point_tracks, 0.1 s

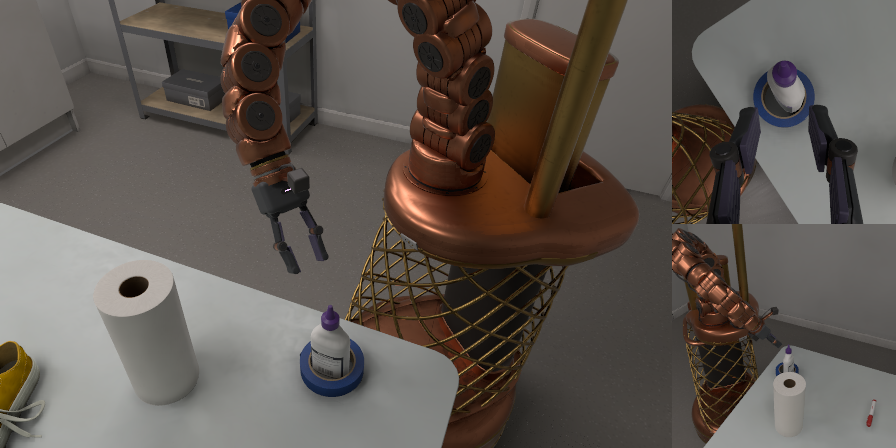R -47 53 801, 35 93 13, -83 37 -42, 39. Camera 1534, 1 -76 -65
0: (277.2, 184.7, 0.784)
1: (320.8, 249.6, 0.813)
2: (288.8, 264.5, 0.788)

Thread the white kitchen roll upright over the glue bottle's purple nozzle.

0: (259.8, 180.4, 0.776)
1: (303.9, 248.9, 0.801)
2: (257.5, 263.6, 0.777)
